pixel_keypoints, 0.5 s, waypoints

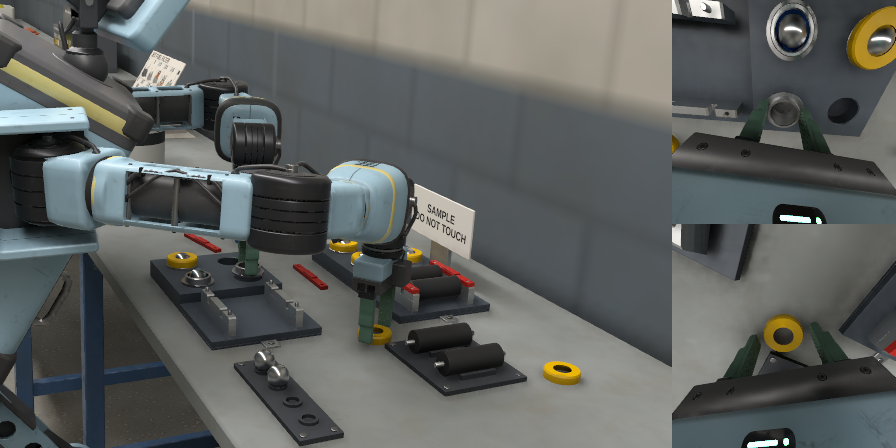R 62 160 1410, -7 96 27, 41 -22 89, 70. L -151 67 1553, -7 96 27, -31 -28 91, 43. Base. Camera 564, 6 -96 -28

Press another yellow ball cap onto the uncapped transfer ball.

R544544500531662509546644492 L414460500406549504417570497 B500501500
